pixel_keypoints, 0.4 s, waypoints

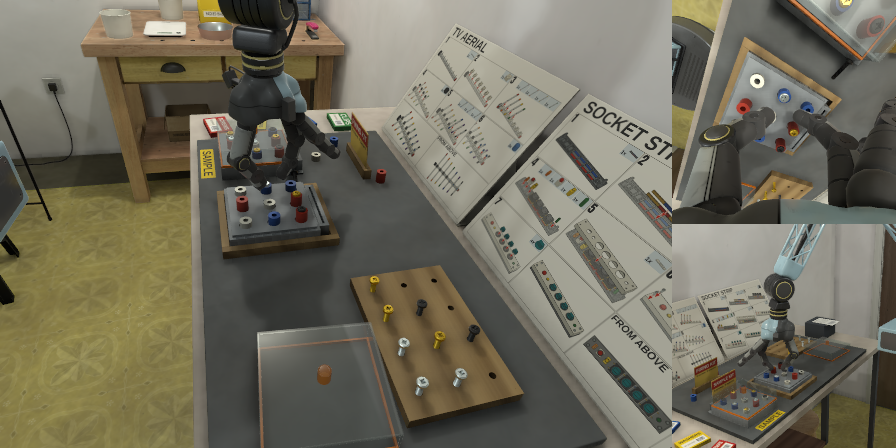R -112 -89 727, -4 77 64, 73 -42 54, 24, tips 0 -25 176, 30 124 157, 0 22 178, -30 120 161. Camera 483, 7 -79 -61

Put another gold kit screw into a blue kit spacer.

R499381338484492362508484348t500500500i500499500m500500500r500505496
